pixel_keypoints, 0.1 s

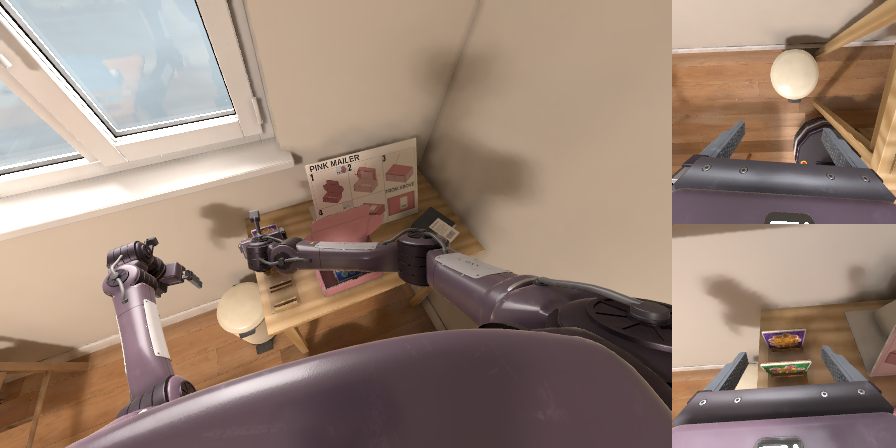R -231 40 766, -26 -16 95, 93 -30 21, 105. L -487 200 735, 0 57 82, 97 -20 14, 110. Base. Head -14 55. Camera 793, 0 -57 -82

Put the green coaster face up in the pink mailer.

R427530504408524504446507504 L319572499 B500500500
